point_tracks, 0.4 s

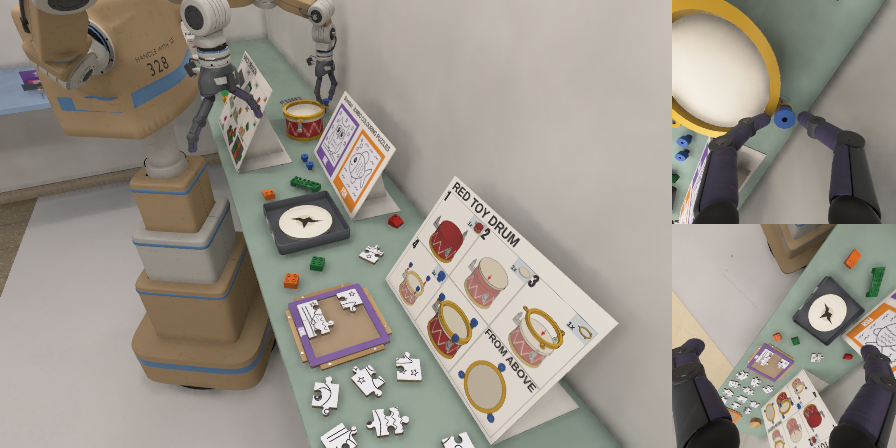R -228 -193 912, 2 78 62, 58 -52 63, 126, tips 0 -94 132, 0 94 134. L -38 -474 1619, 2 78 62, 63 -49 60, 31, tips 0 24 146, 0 -24 147. Base. Camera 765, -2 -78 -63
0: (217.3, 76.5, 0.838)
1: (201.3, 146.4, 0.866)
2: (251.9, 120.0, 0.959)
3: (0.000, -0.094, 0.132)
4: (0.000, 0.094, 0.134)
10: (323.9, 65.6, 1.544)
11: (329.4, 95.5, 1.634)
12: (320.6, 99.9, 1.603)
13: (0.000, 0.024, 0.146)
14: (0.000, -0.024, 0.147)
base: (0.000, 0.000, 0.000)

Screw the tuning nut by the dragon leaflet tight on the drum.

0: (217.3, 76.9, 0.838)
1: (201.3, 146.7, 0.867)
2: (251.9, 120.3, 0.959)
4: (0.000, 0.094, 0.133)
10: (323.9, 65.7, 1.544)
11: (323.6, 95.2, 1.639)
12: (326.4, 100.5, 1.599)
